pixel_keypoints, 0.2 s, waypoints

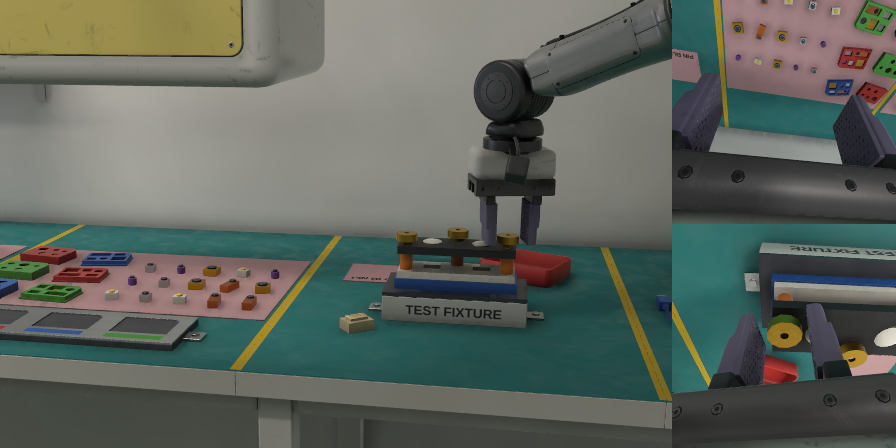R 211 11 1116, 0 98 22, -100 1 -5, 37. L -195 -186 1148, 0 98 22, -98 -4 18, 94. Base. Camera 369, 0 -97 -22

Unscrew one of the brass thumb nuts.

R674366500693515487648508512 L341137500 B500500500
